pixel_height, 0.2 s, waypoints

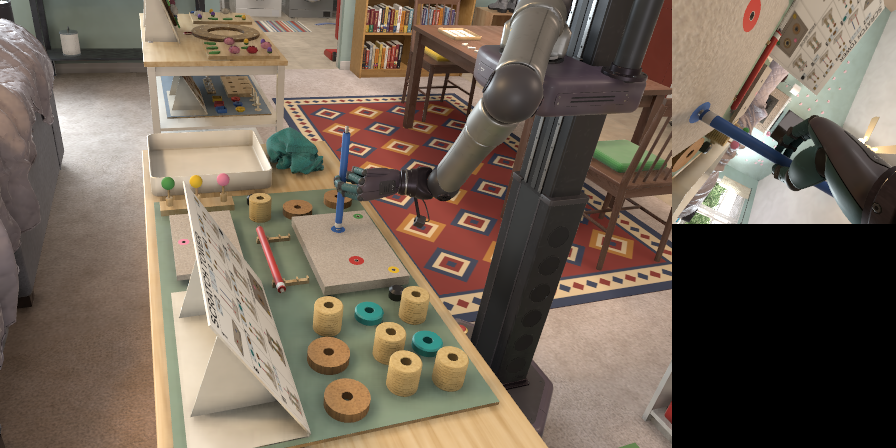R 61 596 1203, -76 8 64, -65 0 -76, 13, tips 15 31 125, 24 59 125, 6 59 125, -10 43 56, -22 42 51. Base. Camera 773, 4 51 86, 100 -8 0

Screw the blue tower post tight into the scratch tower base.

R342177184500500500506t500496500i500504500m500504500r500499500l500500501 B500500500
